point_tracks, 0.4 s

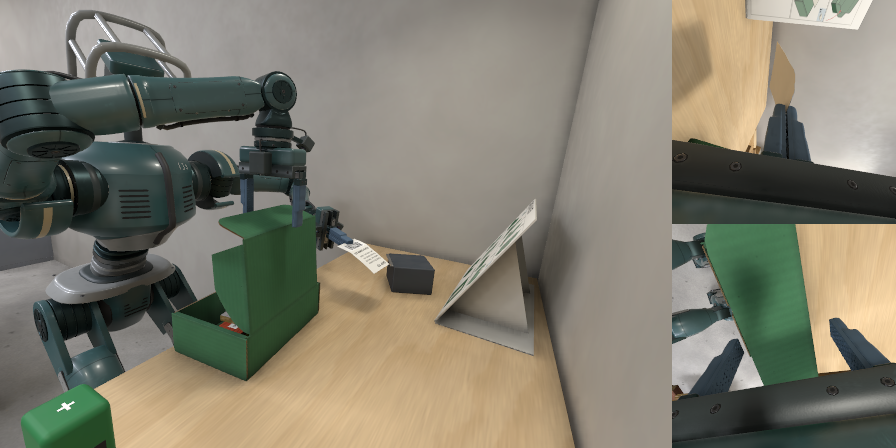R -117 -15 560, -6 97 22, 91 14 -38, 96. L 28 47 777, 61 37 -70, 16 -92 -34, 0. Base. Camera 360, 6 -97 -22
0: (271.9, 147.2, 0.534)
1: (245.3, 211.0, 0.582)
2: (298.6, 219.4, 0.538)
10: (319.0, 223.8, 0.861)
11: (346.8, 237.9, 0.774)
12: (345.4, 245.1, 0.780)
base: (0.000, 0.000, 0.000)

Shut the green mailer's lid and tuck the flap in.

0: (279.6, 128.3, 0.521)
1: (260.7, 196.3, 0.562)
2: (296.8, 201.0, 0.533)
10: (319.0, 223.9, 0.861)
11: (346.8, 238.0, 0.773)
12: (345.4, 245.3, 0.780)
